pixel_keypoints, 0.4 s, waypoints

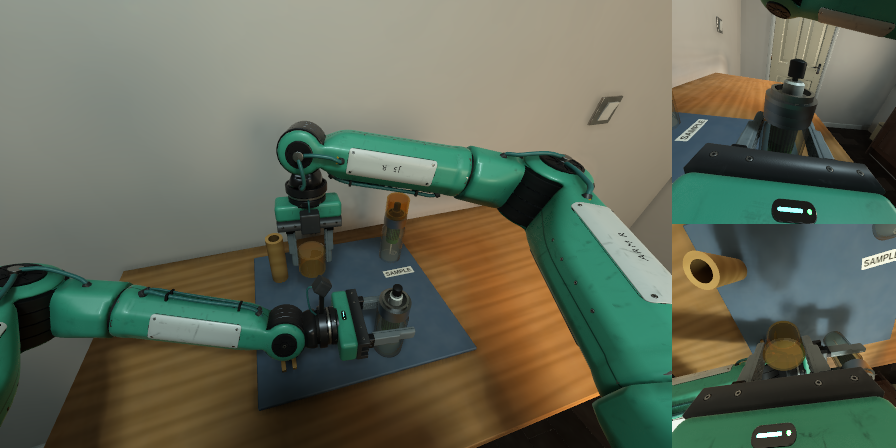R -47 62 525, 2 87 50, 99 -10 14, 53. L 118 168 496, 99 -8 14, 16 59 -79, 57. Camera 532, 0 -80 -60

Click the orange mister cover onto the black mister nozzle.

R540420308517530329555523329 L499649501571661506557613494
